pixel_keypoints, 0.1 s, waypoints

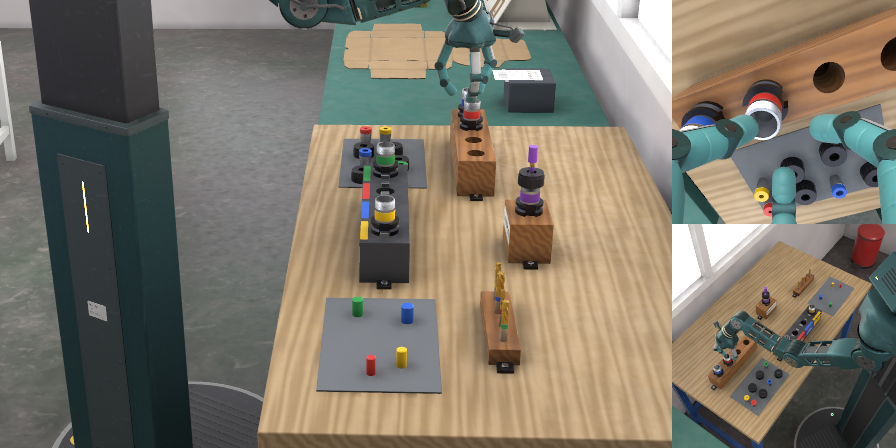R 257 -262 2192, -1 91 42, -80 25 -55, 43, tips 0 -30 152, 26 15 152, -26 15 153. Base. Camera 849, -1 -91 -42

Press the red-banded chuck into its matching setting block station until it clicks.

R637208507645293505623300507t500500500i500499500m500499499 B500500500
